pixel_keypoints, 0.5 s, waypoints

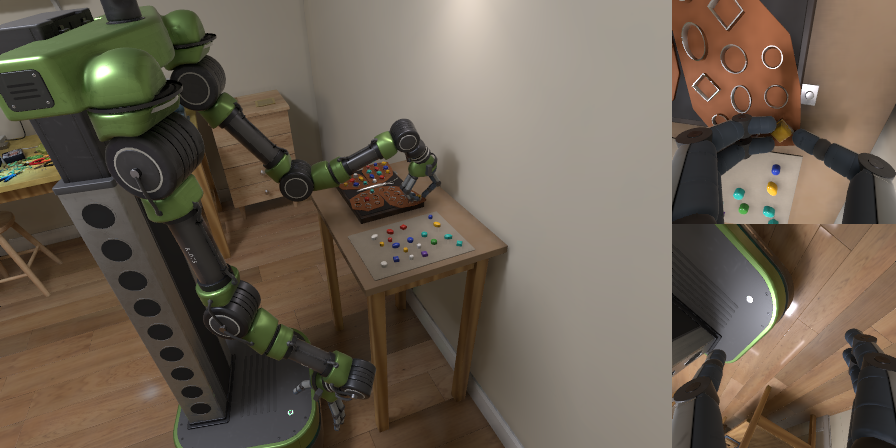R -51 509 1108, -21 77 60, 82 47 -32, 126, tips 0 -75 146, 12 74 147, -12 74 147. L 268 -82 1277, 2 83 56, 94 -21 26, 16, tips 0 17 129, 12 -16 130, -12 -16 130. Base. Camera 1505, -9 -81 -58

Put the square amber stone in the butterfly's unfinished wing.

R489736500 L584402491585453492572456488t500500500i500500501m500499500 B500500500
